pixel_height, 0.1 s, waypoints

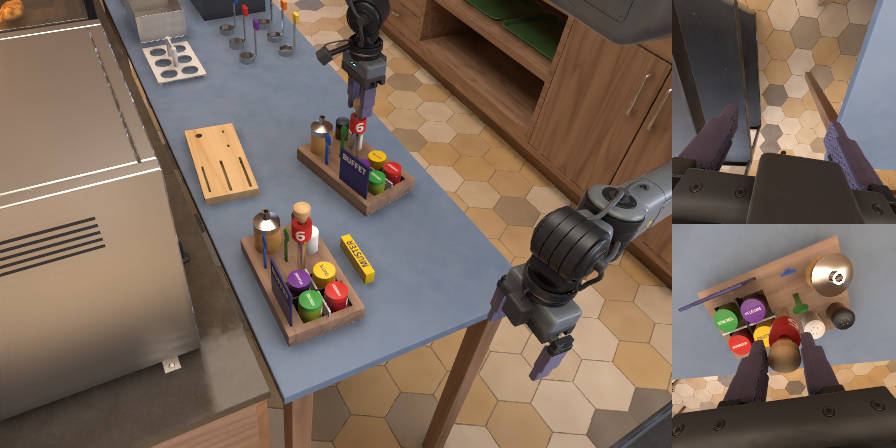R 86 668 1020, 1 100 0, -50 1 86, 36. L 299 672 440, 0 100 0, -38 0 92, 94. Base. Camera 851, 4 71 70, 100 -5 0

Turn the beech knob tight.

R359105183500500500464 L518339179 B500500500
